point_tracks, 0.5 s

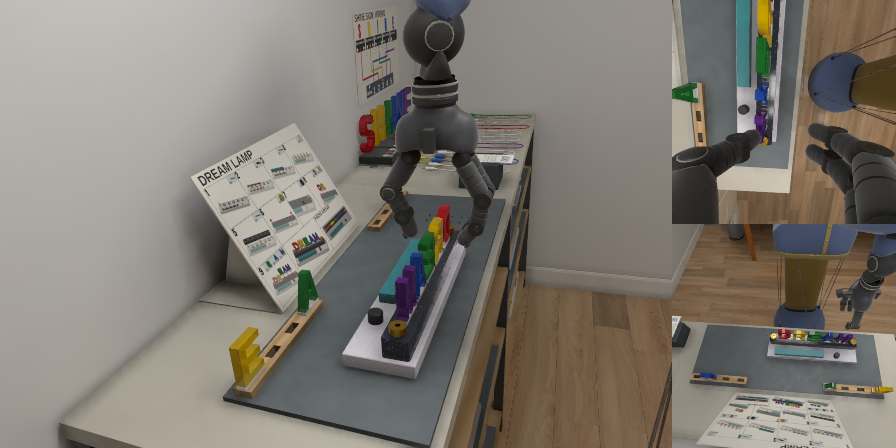R 148 3 767, 9 92 38, 93 6 -37, 60, tips 0 -42 177, 15 41 178, -15 40 178. Base. Camera 1392, -9 -92 -39
0: (435.1, 144.6, 0.722)
1: (410.1, 223.8, 0.782)
2: (465.1, 227.0, 0.752)
3: (0.000, -0.042, 0.177)
4: (0.015, 0.041, 0.178)
5: (-0.015, 0.040, 0.178)
base: (0.000, 0.000, 0.000)

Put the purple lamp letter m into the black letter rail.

0: (441.3, 140.9, 0.718)
1: (416.5, 220.9, 0.778)
2: (471.8, 223.6, 0.748)
3: (0.000, -0.041, 0.176)
